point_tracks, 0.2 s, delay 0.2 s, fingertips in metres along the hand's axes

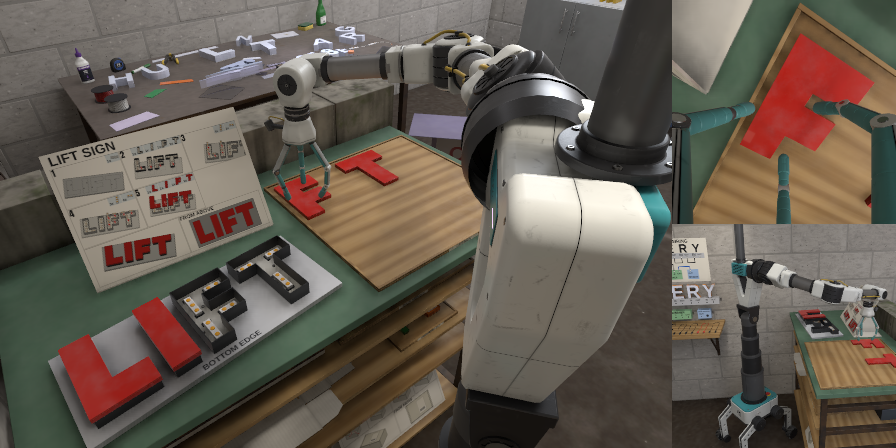R -83 -90 1183, 4 80 60, 81 -37 45, 82, tips 0 -47 199, 41 23 200, -41 23 200. Base. Camera 1549, -3 -80 -60
0: (299.4, 147.5, 1.111)
1: (286.7, 195.5, 1.160)
2: (319.2, 182.3, 1.206)
3 thumb: (0.000, -0.047, 0.199)
4 index: (0.041, 0.023, 0.200)
5 middle: (-0.041, 0.023, 0.200)
base: (0.000, 0.000, 0.000)

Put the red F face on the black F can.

0: (299.4, 149.0, 1.113)
1: (286.6, 196.7, 1.163)
2: (319.1, 183.4, 1.209)
